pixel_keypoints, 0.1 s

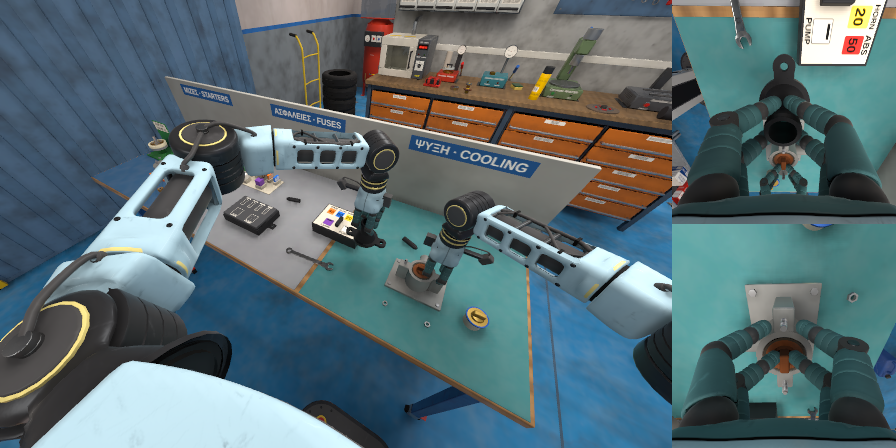R 263 127 600, 1 70 72, -50 62 -60, 24, tips 19 -20 131, 19 20 131, -19 12 129, -19 -11 129. L 85 5 616, 0 69 72, 49 -63 60, 1, tips 20 7 130, 19 -10 130, -19 -14 130, -19 13 130. Base. Head 29 46. Camera 1491, 0 -69 -72

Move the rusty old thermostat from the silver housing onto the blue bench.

R613525493599557498594579490t500500500i500500500m500483491r500518491 L535449499530498495529503503t499487493i500522488m500522489r500480489 B500500500
